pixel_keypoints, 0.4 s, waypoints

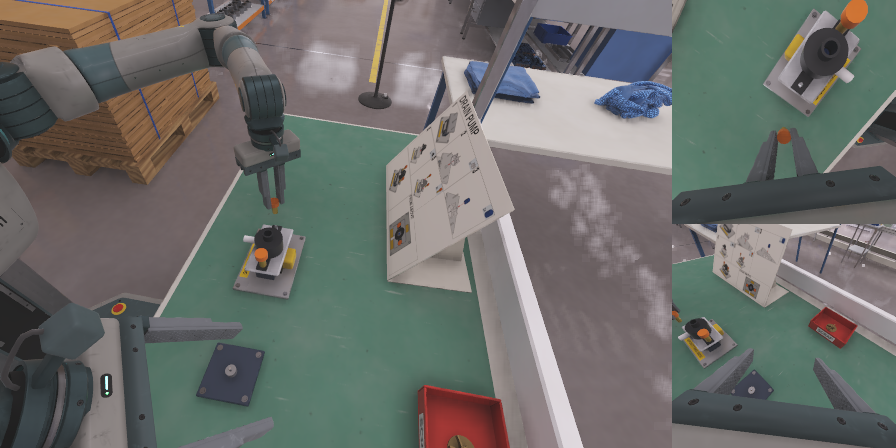R -113 183 366, 57 25 78, 46 69 -56, 110. L -151 -58 739, -7 66 75, -81 40 -43, 24. Base. Camera 590, 8 -66 -75

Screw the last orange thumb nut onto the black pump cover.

R299751500 L431371410434449416437432426 B500500500
